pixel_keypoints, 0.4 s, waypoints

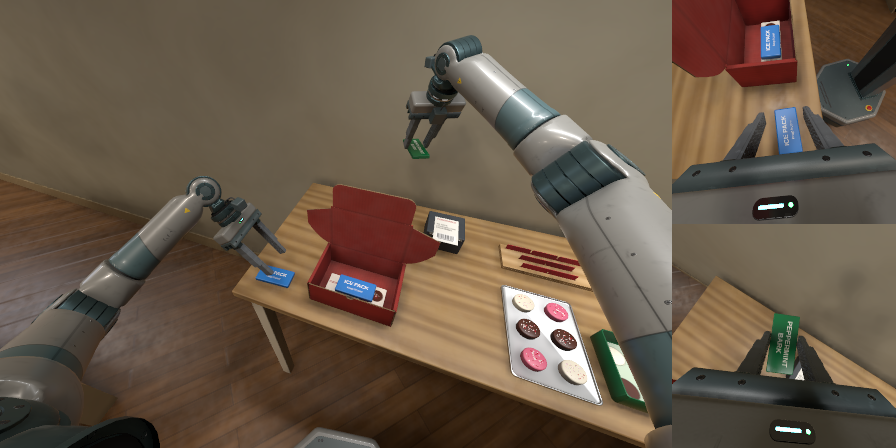R 244 -245 758, -3 37 93, 100 -5 5, 50. L -176 103 718, 55 70 45, -29 67 -69, 70. Base. Camera 666, 0 -72 -70

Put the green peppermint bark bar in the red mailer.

R600294336568356352587351367 L398511521421572521435537519 B500500500
